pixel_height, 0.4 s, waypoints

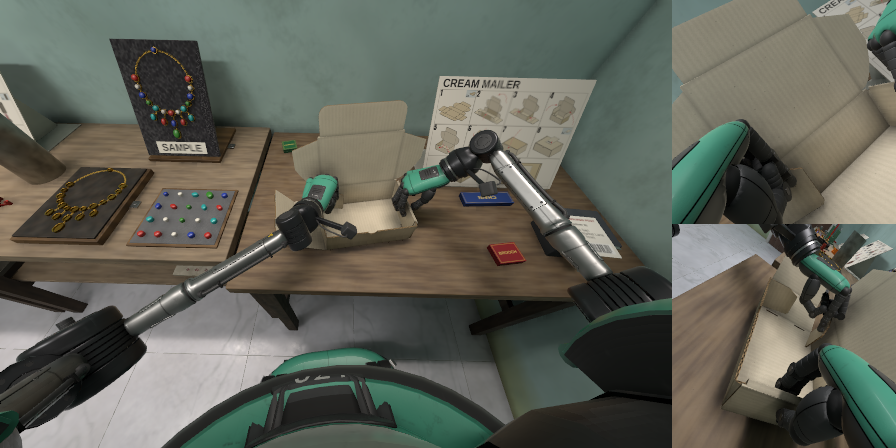R 195 468 375, -7 100 -6, -100 -7 5, 1, tips 8 38 123, 23 53 124, 7 56 124, -10 43 56, -22 41 51. L 4 462 420, 24 83 51, -18 56 -81, 0, tips 21 -44 80, 18 -46 124, 6 -43 74, -10 -40 66, -22 -39 60. Base. Head -7 49. Camera 524, 1 82 58, 100 -1 0

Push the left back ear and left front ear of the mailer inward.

R405211053500500499499t508536481i498488495m497477486r500500500l500500500 L319205066489501496500t500500501i499496501m500500500r500500500l500500501 B500500500 E500500
